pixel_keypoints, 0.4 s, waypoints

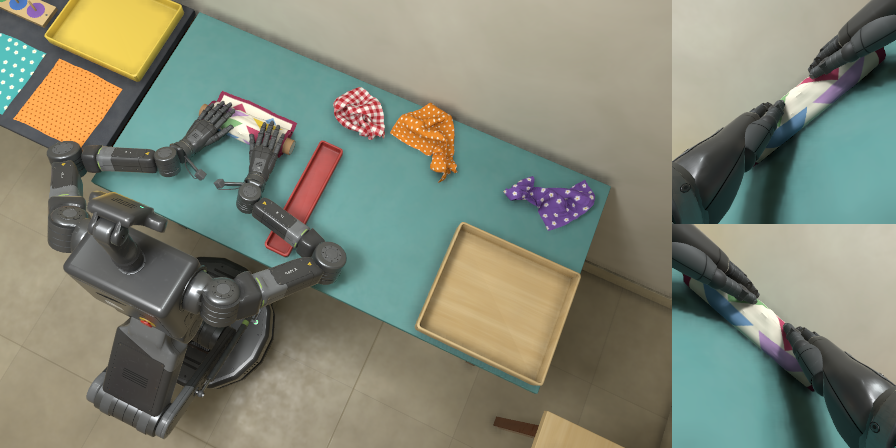R -230 -225 1767, 11 -25 96, 19 -95 -26, 30, tips 56 104 74, 26 144 97, 4 153 102, -18 145 97, -40 124 82. L -380 -292 1787, 30 -16 94, -52 80 30, 30, tips 55 -103 75, 27 -143 97, 4 -153 102, -18 -145 98, -40 -122 85. Base. Camera 1626, 1 -28 -96

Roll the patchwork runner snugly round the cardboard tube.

R417409498425411499428389499t500500500i500500500m500500500r500500500l500499502 L363372500380379499385363501t500499500i500500500m500500500r500501501l500500501 B500500500
